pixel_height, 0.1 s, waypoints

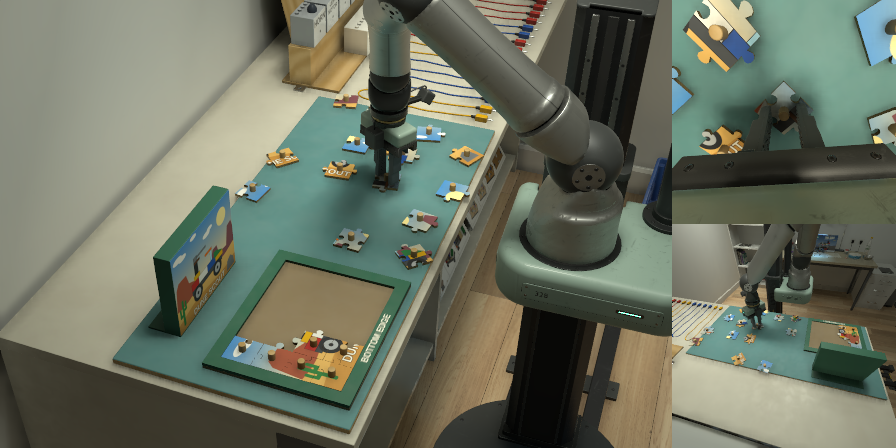R 90 1083 1539, 0 100 0, 62 0 -78, 28. Camera 1115, -1 62 79, 100 1 0

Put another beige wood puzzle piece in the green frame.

R386173033500500500477
